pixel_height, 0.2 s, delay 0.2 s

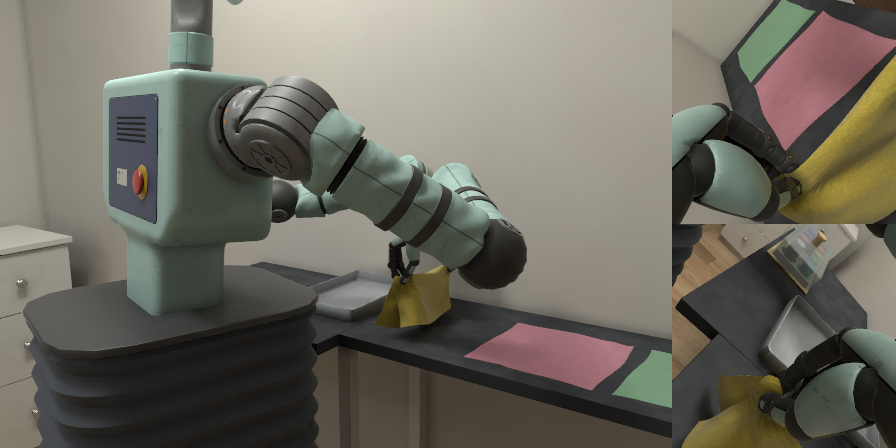R 124 317 1128, 0 100 0, -74 0 67, 0, tips 19 41 101, 17 51 105, 4 32 102. L 223 320 1240, 0 100 0, -79 0 61, 0, tips 11 -40 101, 18 -47 106, 3 -45 105. Base. Camera 429, 0 18 98, 100 2 0

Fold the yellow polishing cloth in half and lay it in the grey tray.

R405277114500500500500t496506497i500491497m500500499 L447263111500500500500t503491497i499513495m501506497 B500500500
